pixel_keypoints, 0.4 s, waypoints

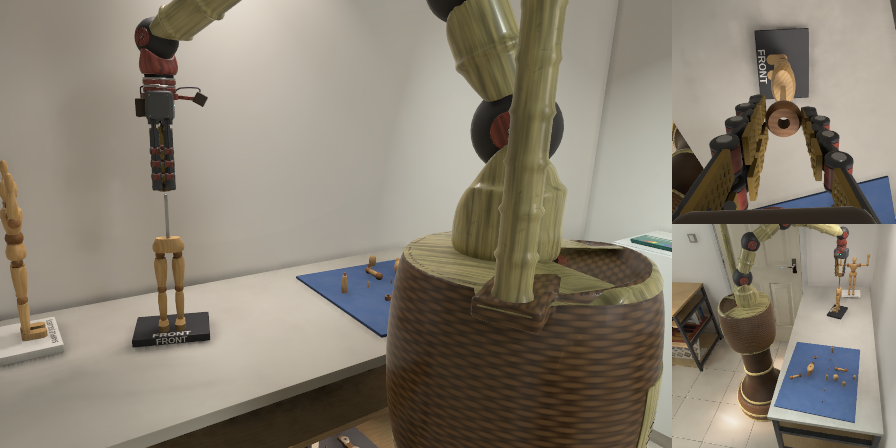R -361 -95 1059, -3 97 24, -26 -24 93, 30. Base. Camera 1341, 3 -97 -24

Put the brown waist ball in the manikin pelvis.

R327350502329437515329435488 B500500500
